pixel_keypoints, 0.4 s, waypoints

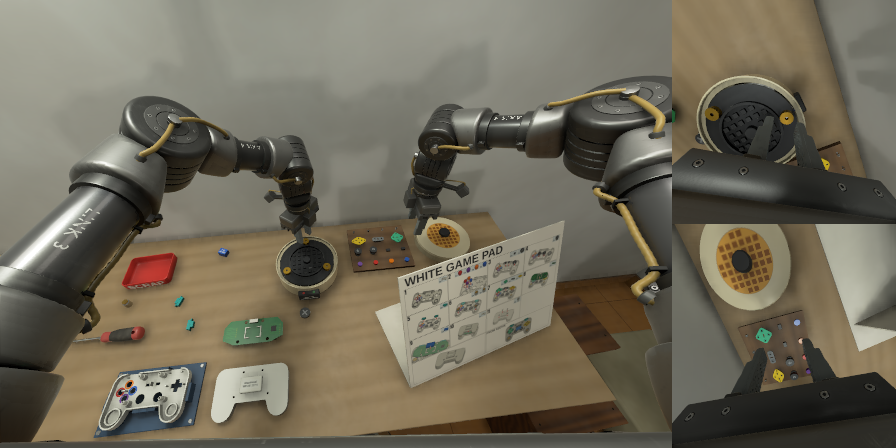R 224 -3 717, 2 65 76, 7 75 -65, 50. L -97 33 763, 2 66 75, 55 -64 54, 30. Base. Camera 700, -2 -65 -76

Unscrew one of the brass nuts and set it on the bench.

R588449501574483500581511500 L463482532473514528463530529 B500500500
